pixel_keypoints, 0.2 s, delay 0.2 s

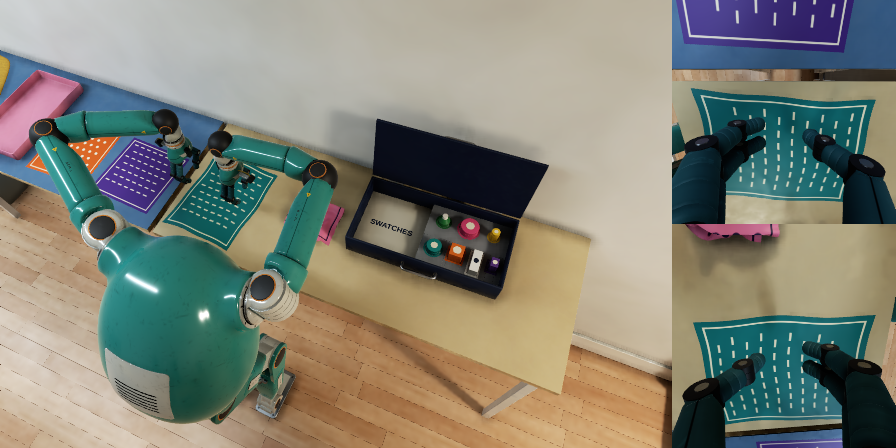R -304 -101 1498, 4 50 86, -44 78 -44, 40, tips 0 -29 145, 12 28 147, -12 28 147. L -474 -170 1548, 4 51 86, 45 -78 44, 40, tips 0 29 145, 12 -28 146, -12 -28 146. Base. Camera 1329, -4 -50 -87

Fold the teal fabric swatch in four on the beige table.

R400434534412455531402477532t500500500i500500500m500500500 L348402533364428529355444532t500500500i500500500m500500500 B500500500
